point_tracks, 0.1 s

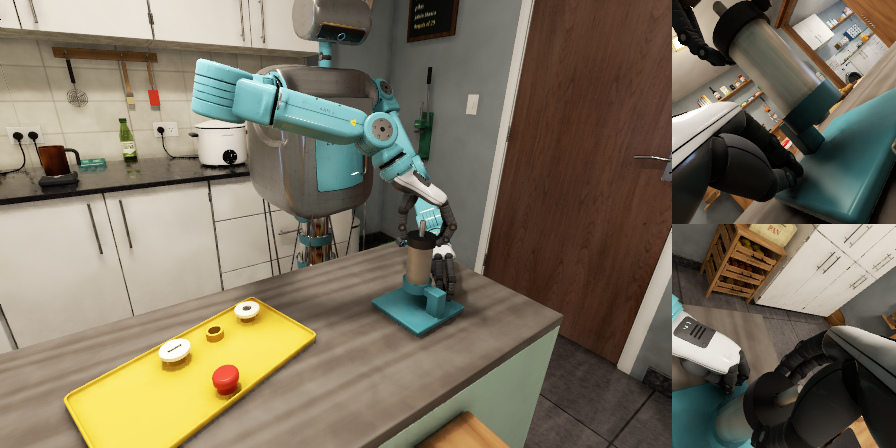R 175 25 678, -1 93 36, 95 12 -29, 53, tips 14 12 124, 24 79 125, 7 80 125. L 234 155 741, -2 95 -30, 2 30 95, 0, tips 13 -48 122, 22 -51 126, 4 -51 127. Base. Camera 437, 1 -93 -36
0: (428.1, 176.7, 0.635)
1: (403.3, 232.7, 0.689)
2: (440.3, 237.6, 0.667)
3: (0.014, 0.012, 0.124)
4: (0.024, 0.079, 0.125)
5: (0.007, 0.080, 0.125)
10: (437.4, 240.4, 0.777)
11: (439.7, 293.6, 0.751)
12: (442.3, 292.7, 0.732)
13: (0.013, -0.048, 0.122)
14: (0.022, -0.051, 0.126)
15: (0.004, -0.051, 0.127)
base: (0.000, 0.000, 0.000)

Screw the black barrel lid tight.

0: (429.3, 176.9, 0.633)
1: (410.2, 231.6, 0.695)
2: (435.7, 239.7, 0.657)
3: (0.017, 0.020, 0.124)
4: (0.023, 0.076, 0.125)
5: (0.007, 0.076, 0.125)
10: (437.6, 242.6, 0.779)
11: (439.9, 295.7, 0.754)
12: (442.5, 295.0, 0.735)
13: (0.016, -0.047, 0.123)
14: (0.021, -0.043, 0.123)
15: (0.004, -0.046, 0.124)
